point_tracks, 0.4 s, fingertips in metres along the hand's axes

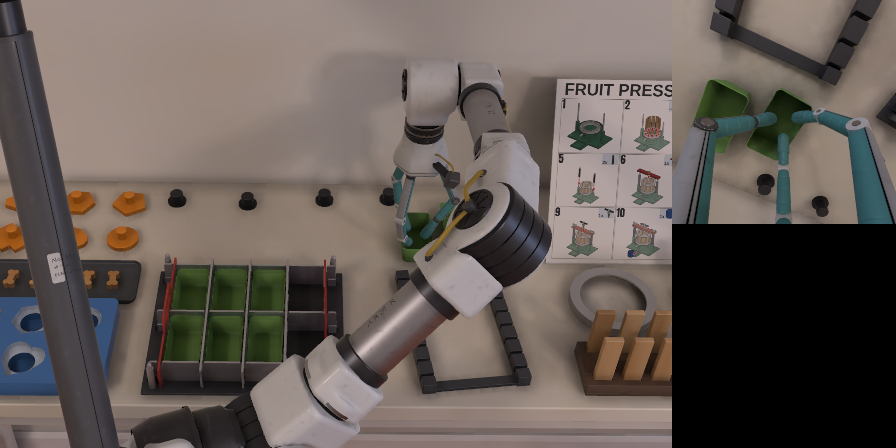R 127 14 1643, -3 75 67, -100 -2 -2, 24, tips 0 -18 199, 16 9 199, -16 9 199. Base. Camera 1980, 3 -74 -67
0: (418.2, 175.1, 1.563)
1: (425.4, 231.8, 1.643)
2: (399.1, 231.4, 1.642)
3 thumb: (0.000, -0.018, 0.199)
4 index: (0.016, 0.009, 0.199)
5 middle: (-0.016, 0.009, 0.199)
base: (0.000, 0.000, 0.000)

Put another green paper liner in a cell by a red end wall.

0: (418.5, 170.4, 1.557)
1: (429.4, 227.6, 1.637)
2: (395.6, 227.1, 1.636)
3 thumb: (0.000, -0.023, 0.200)
4 index: (0.021, 0.014, 0.200)
5 middle: (-0.021, 0.014, 0.200)
